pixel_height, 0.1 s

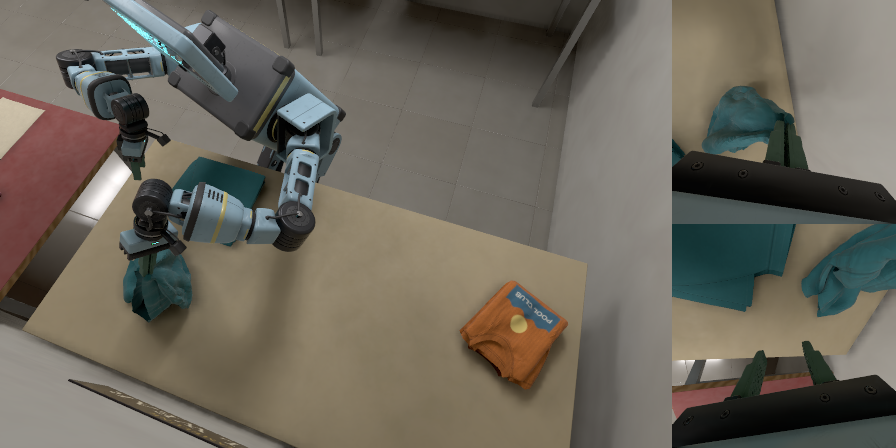R -620 1001 701, -25 92 -29, 14 -26 -95, 50. L -477 901 342, -35 83 -43, -63 -55 -55, 3. Base. Camera 1239, -3 89 45, 100 3 0

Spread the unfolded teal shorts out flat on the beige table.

R136167241499494504500 L146262376493499506499 B500500500
